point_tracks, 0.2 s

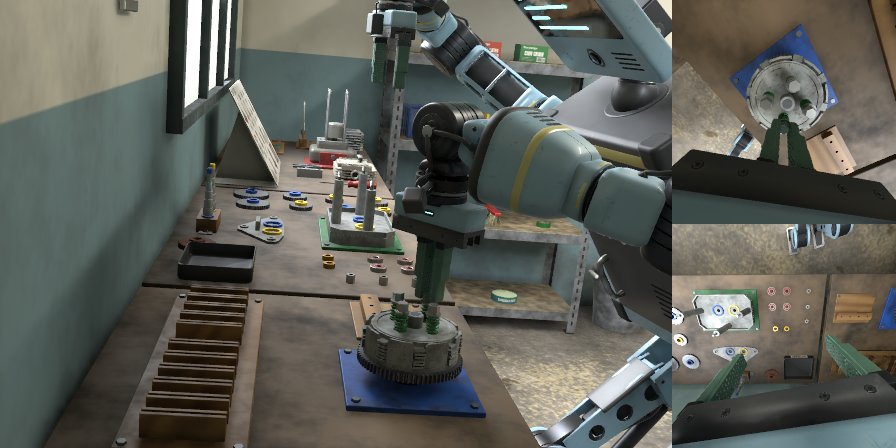R 95 -264 1418, -8 97 24, 27 25 -93, 110. L 121 86 1005, -9 96 25, -73 -23 65, 12. Base. Camera 434, 8 -97 -24
0: (393.5, 10.4, 1.390)
1: (375.5, 75.6, 1.479)
2: (399.1, 81.2, 1.358)
10: (439.9, 199.0, 0.975)
11: (418.9, 285.7, 1.015)
12: (438.6, 292.8, 0.994)
base: (0.000, 0.000, 0.000)

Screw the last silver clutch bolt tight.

0: (393.5, 10.3, 1.390)
1: (375.5, 75.6, 1.479)
2: (399.2, 81.1, 1.358)
10: (440.6, 199.0, 0.974)
11: (415.1, 284.2, 1.019)
12: (442.4, 294.1, 0.991)
